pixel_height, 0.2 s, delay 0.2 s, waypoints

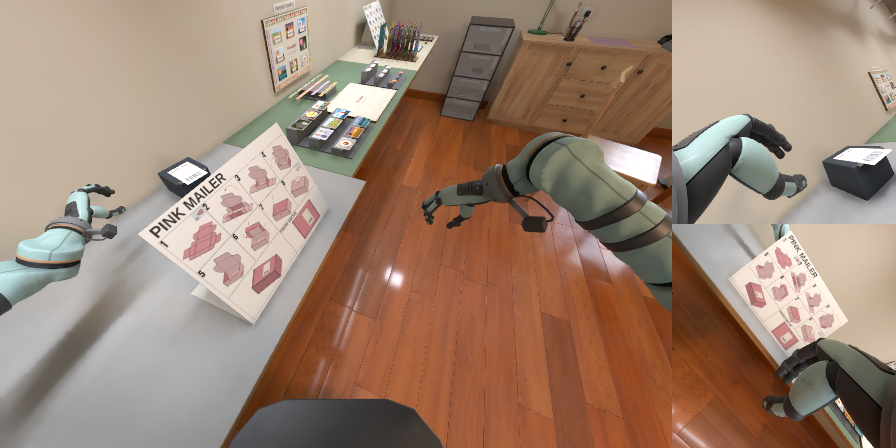R 218 375 331, -1 99 10, -93 -4 36, 26, tips 13 20 104, 17 59 105, 4 59 105. L -541 408 427, 4 63 78, 52 65 -55, 32, tips 13 -17 104, 18 -62 105, 3 -62 105. Base. Head 0 41. Camera 577, 0 76 65, 100 0 0

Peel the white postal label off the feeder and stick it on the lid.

R440221203500501500499t500500500i500499500m500500500 L113200170500501500501t500500500i500500500m500500500 B542489404 E500500
